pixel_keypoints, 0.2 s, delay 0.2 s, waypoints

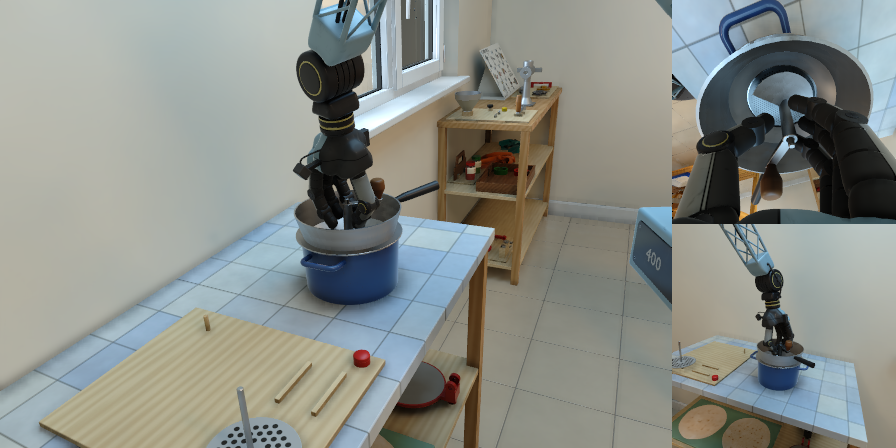R 24 -18 980, 12 81 57, -66 -37 66, 32, tips 0 -25 176, 30 14 176, 0 30 178, -30 17 177. Camera 520, -7 -92 -39

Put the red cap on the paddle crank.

R504401499523494496501475504t500493500i500517502m500506500r500513502
